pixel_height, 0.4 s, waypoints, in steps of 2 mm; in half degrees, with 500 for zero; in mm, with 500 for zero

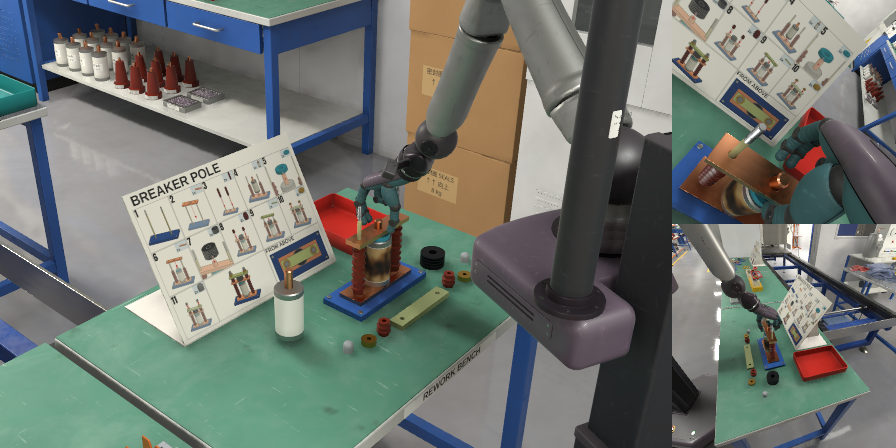R 90 794 1459, 0 100 0, -76 0 65, 45, tips 15 16 125, 23 76 126, 6 76 126, -10 40 66, -21 39 60. Camera 1756, 0 48 88, 100 -1 0

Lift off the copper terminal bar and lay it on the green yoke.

R377225477500500500474t500507500i500490500m500491500r500500500l501500500
